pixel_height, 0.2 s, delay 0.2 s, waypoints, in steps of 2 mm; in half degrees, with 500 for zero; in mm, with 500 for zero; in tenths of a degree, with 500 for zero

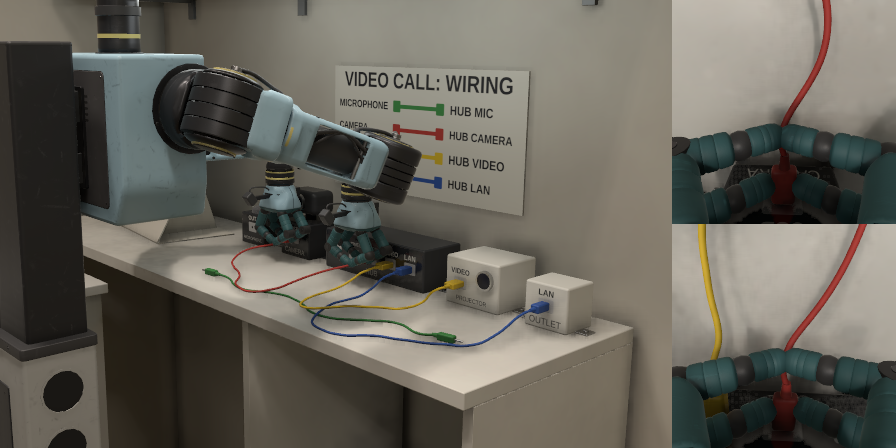R 41 411 1573, 1 100 0, -71 0 70, 0, tips 19 -5 108, 19 7 108, -19 14 108, -19 -13 107. L -112 411 1752, 1 100 0, -68 0 73, 0, tips 19 4 108, 19 -7 109, -19 -13 108, -19 13 107. Base. Camera 1297, 0 20 98, 100 0 0

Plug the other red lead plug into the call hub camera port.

R357270442500499501527t500483501i500514501m500508502r500491502 L281247442500500501529t500518501i500484500m500491502r500510502 B500500500
